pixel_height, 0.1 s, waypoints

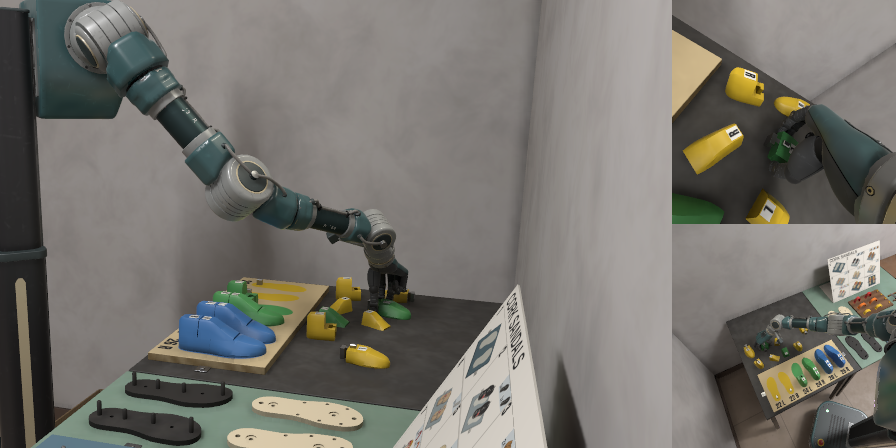R 118 496 1437, -1 100 0, 40 0 92, 45, tips 15 16 124, 24 75 125, 7 77 125, -10 40 64, -21 39 57. Base. Camera 511, 1 21 98, 100 -4 0

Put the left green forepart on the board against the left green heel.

R377290050501500500486t502528493i498485497m499484496r500500497l501500497 B500500500
